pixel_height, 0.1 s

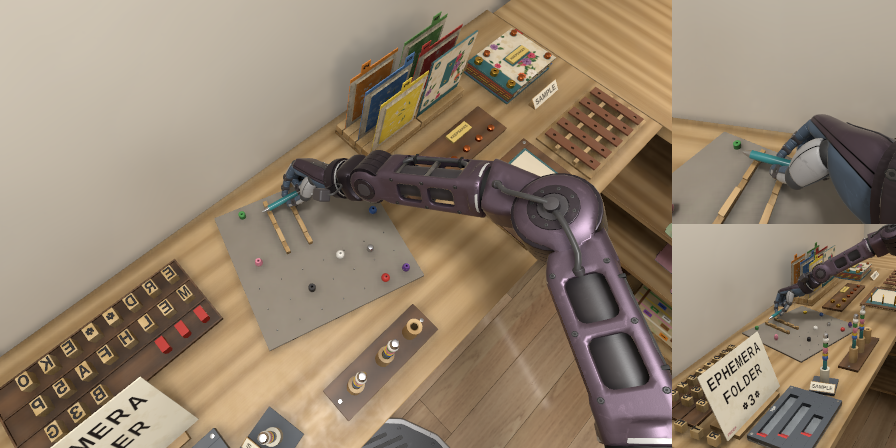R -67 689 384, -50 83 -24, -47 -3 88, 2, tips 13 29 104, 13 49 105, 5 37 57, -9 35 51, -18 34 46. Camera 737, 3 90 43, 100 -3 0

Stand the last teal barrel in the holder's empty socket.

R301205070519483502499t500503499i501496499m500500500r500500500l500500500
